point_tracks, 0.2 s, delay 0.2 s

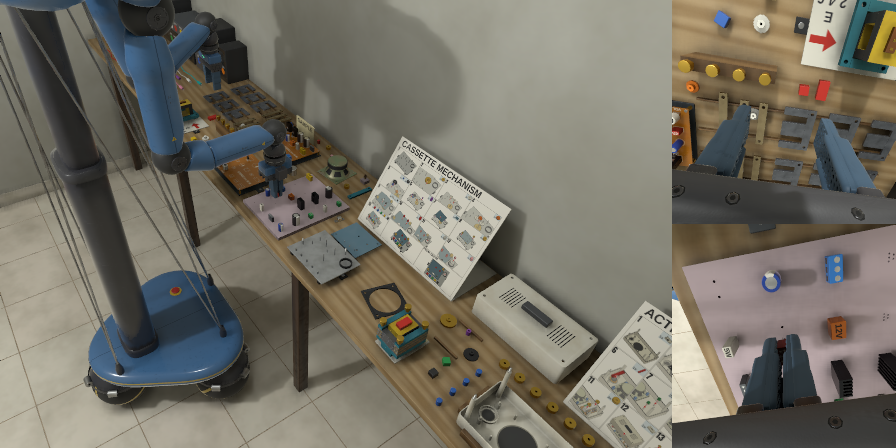R -192 -103 1662, -4 75 66, 80 -37 47, 8. L -464 -532 1941, -5 76 65, -57 -55 60, 60. Base. Camera 1068, 4 -76 -65
0: (274.1, 160.3, 1.583)
1: (271.8, 192.7, 1.655)
2: (279.1, 189.8, 1.668)
10: (208.5, 51.0, 1.862)
11: (207.6, 77.9, 1.964)
12: (216.7, 86.1, 1.917)
base: (0.000, 0.000, 0.000)

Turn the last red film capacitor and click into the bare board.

0: (266.8, 151.1, 1.605)
1: (266.7, 183.6, 1.677)
2: (269.8, 180.4, 1.691)
10: (208.5, 51.0, 1.862)
11: (207.6, 77.9, 1.965)
12: (216.7, 86.1, 1.917)
